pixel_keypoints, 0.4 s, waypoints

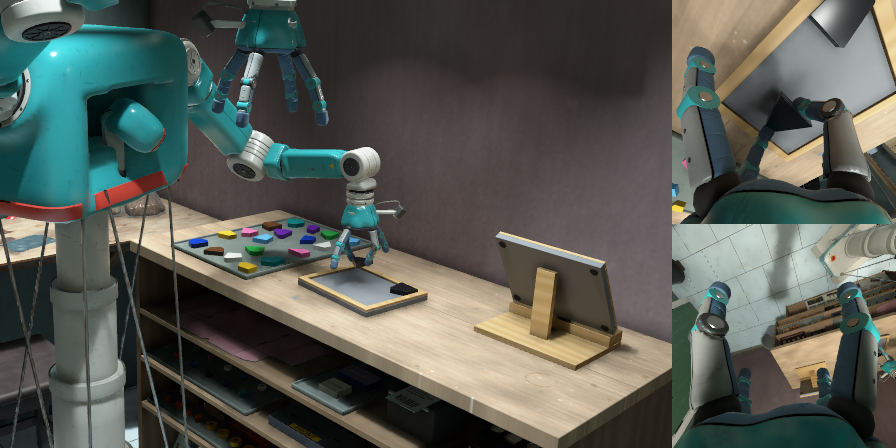R -85 -144 1084, -5 96 28, 36 -25 90, 126, tips 0 -73 123, 72 0 123, 0 72 123, -72 0 123. L 55 77 1904, 1 97 25, 70 17 -69, 33, tips 0 22 124, 84 0 117, 0 -25 123, -83 0 118. Base. Camera 676, 5 -96 -28

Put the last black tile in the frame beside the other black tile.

R435185500 L551497462559580464546574460t500493497i498500501m500509496r500500501 B500500500
